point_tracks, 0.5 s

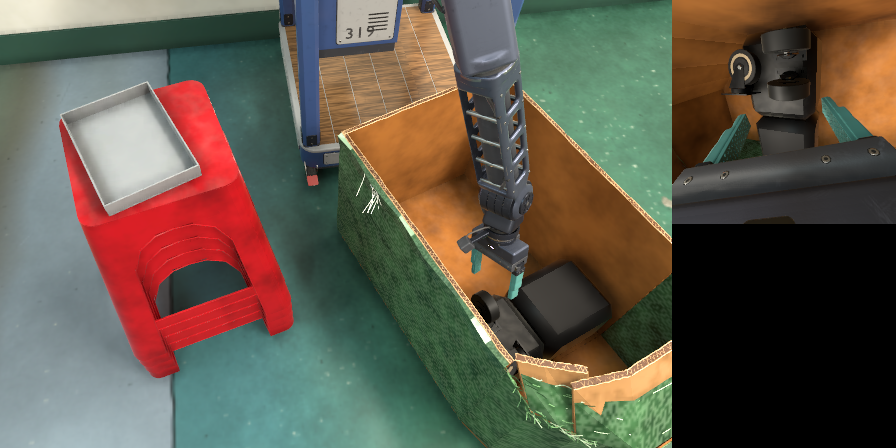R 343 121 1195, 7 79 61, -58 -46 67, 92. Camera 1389, 2 -54 -84
0: (499.1, 235.8, 1.121)
1: (513.8, 292.8, 1.157)
2: (473.7, 265.4, 1.232)

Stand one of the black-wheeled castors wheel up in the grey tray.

0: (495.0, 240.6, 1.138)
1: (509.4, 297.4, 1.172)
2: (471.6, 269.5, 1.249)
